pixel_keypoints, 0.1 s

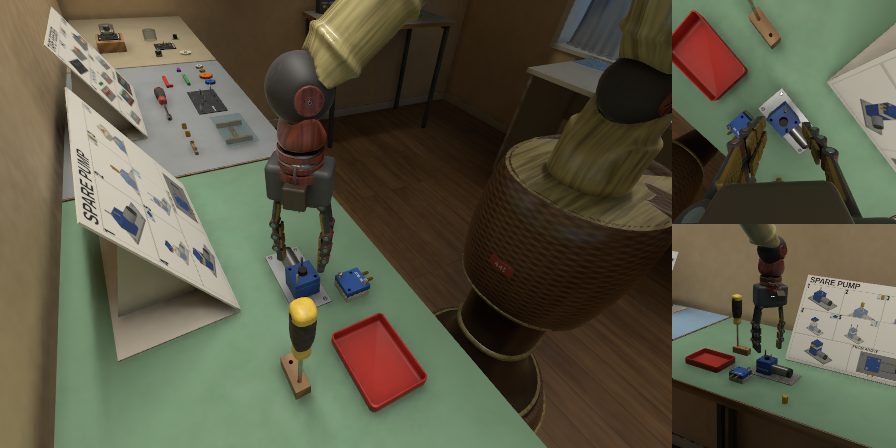R -57 48 602, -6 75 66, -99 -14 7, 58. Camera 533, 6 -75 -66

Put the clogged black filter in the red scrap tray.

R466459504479546506452540501
